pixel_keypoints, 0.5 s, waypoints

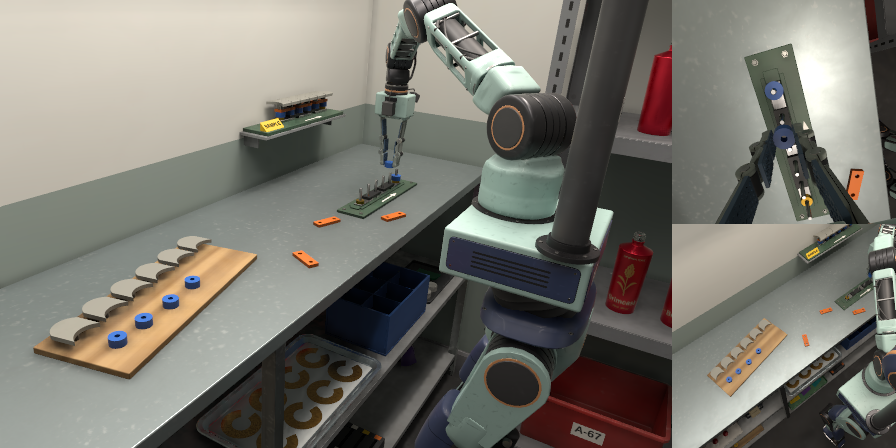R 154 -187 1597, -5 93 37, 86 23 -45, 25. Base. Camera 531, 6 -92 -38

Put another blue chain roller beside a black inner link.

R559344507549403506560408509 B500501500
